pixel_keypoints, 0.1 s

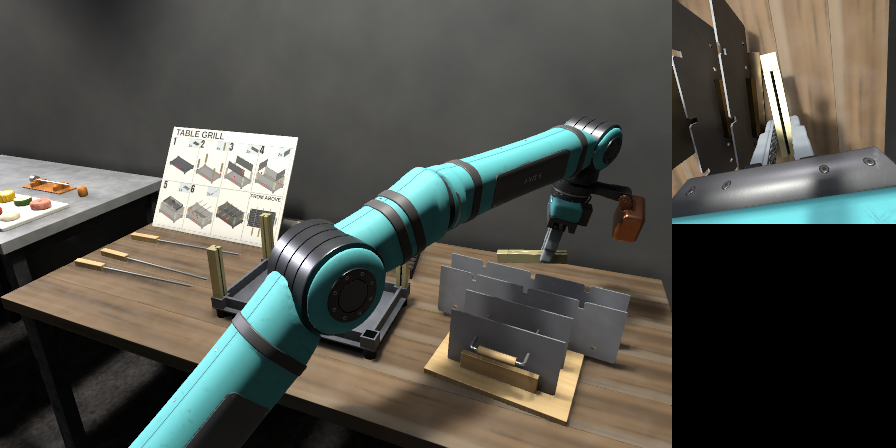R 411 57 925, -13 89 44, 38 -36 85, 20. Base. Camera 546, -2 -92 -39

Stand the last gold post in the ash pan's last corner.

R715416472705510476705505459 B500500500
